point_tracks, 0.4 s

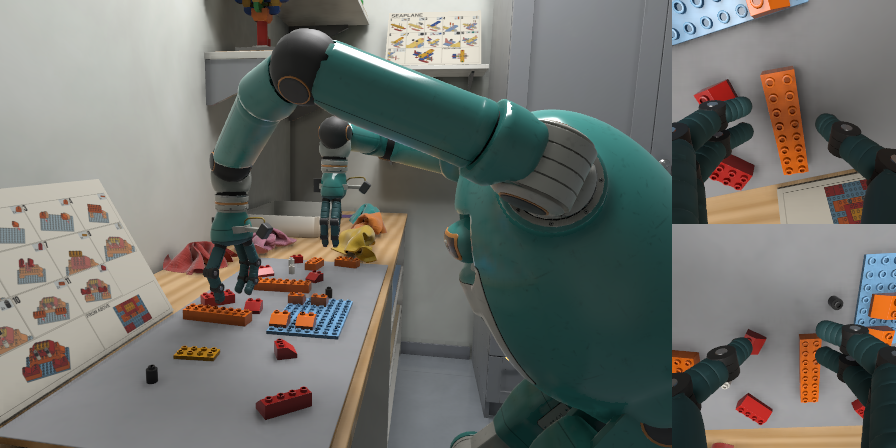R -7 30 1105, -2 99 15, -16 15 -98, 50, tips 0 -34 145, 12 33 147, -12 33 147. L -191 121 891, -2 99 14, -47 12 -88, 49, tips 0 34 145, 12 -33 146, -12 -32 147. Base. Camera 338, 1 -99 -16
0: (333.1, 183.5, 1.087)
1: (334.4, 233.5, 1.139)
2: (329.4, 238.7, 1.071)
3: (0.000, -0.034, 0.145)
4: (0.012, 0.033, 0.147)
5: (-0.012, 0.033, 0.147)
10: (230.7, 224.3, 0.874)
11: (218.6, 293.3, 0.861)
12: (243.1, 284.5, 0.922)
13: (0.000, 0.034, 0.145)
14: (0.012, -0.033, 0.146)
15: (-0.012, -0.032, 0.147)
base: (0.000, 0.000, 0.000)

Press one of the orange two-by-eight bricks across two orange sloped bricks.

0: (332.8, 183.5, 1.087)
1: (334.4, 233.5, 1.139)
2: (329.3, 238.8, 1.070)
10: (215.5, 230.2, 0.882)
11: (206.8, 299.1, 0.867)
12: (225.1, 288.7, 0.933)
